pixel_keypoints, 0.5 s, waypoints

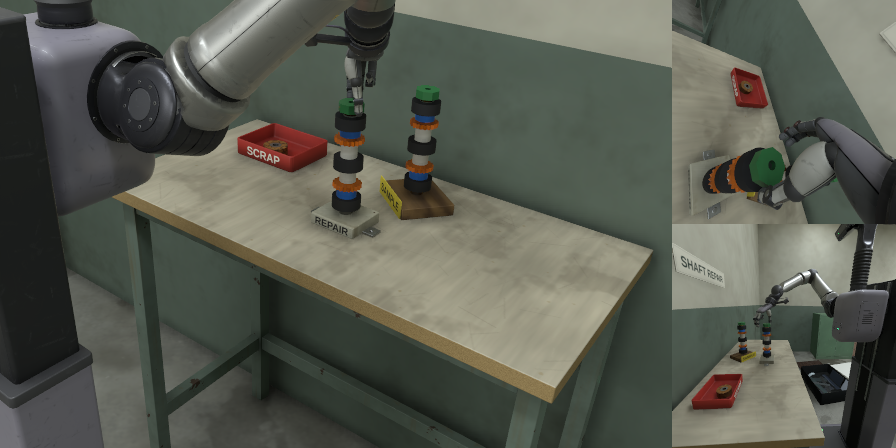R 30 -198 1145, -4 88 48, 4 -48 88, 63, tips 6 0 103, 20 76 105, 6 76 105, -8 34 55. Base. Camera 1396, 4 -87 -48

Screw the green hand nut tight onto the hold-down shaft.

R519207489533330501499311480t507501501i500500500m500500500r500500500 B500500500
